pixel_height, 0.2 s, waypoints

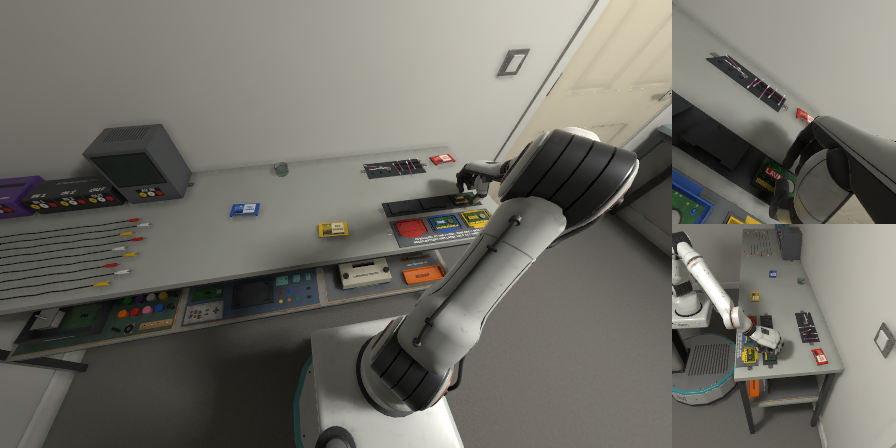R 489 613 631, -1 100 3, -16 -3 99, 6, tips 24 47 155, 25 87 157, 9 61 105, -14 57 94, -30 55 84. Base. Camera 636, 0 78 63, 100 0 0

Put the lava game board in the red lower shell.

R462197014500500500495t500503500i501495500m500500500r500500500l500500499 B500500500
